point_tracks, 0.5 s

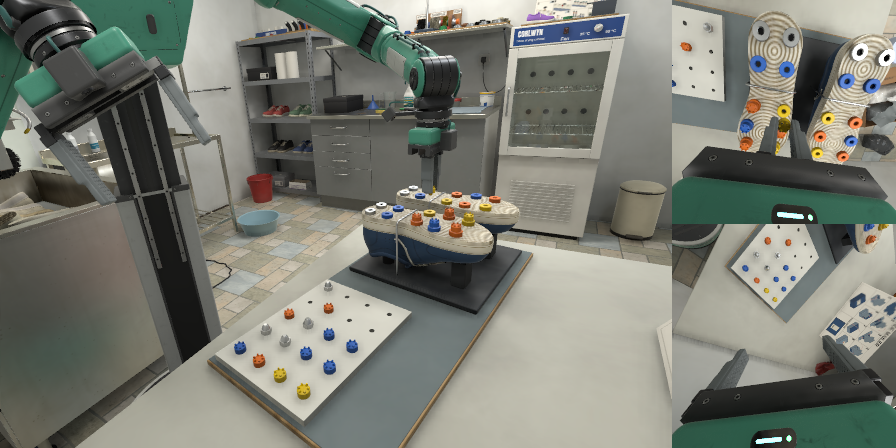R -198 -66 389, 52 82 23, 83 -56 10, 110. L 197 -81 749, 7 92 38, 64 -33 69, 17. Base. Camera 439, -7 -92 -38
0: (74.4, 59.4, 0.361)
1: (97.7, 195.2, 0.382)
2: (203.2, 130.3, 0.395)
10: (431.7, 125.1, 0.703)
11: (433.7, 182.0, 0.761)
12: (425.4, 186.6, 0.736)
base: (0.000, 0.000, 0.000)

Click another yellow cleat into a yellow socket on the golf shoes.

0: (74.7, 59.5, 0.361)
1: (98.0, 195.3, 0.383)
2: (203.4, 130.4, 0.395)
10: (430.8, 138.9, 0.712)
11: (431.0, 195.1, 0.765)
12: (426.6, 197.9, 0.751)
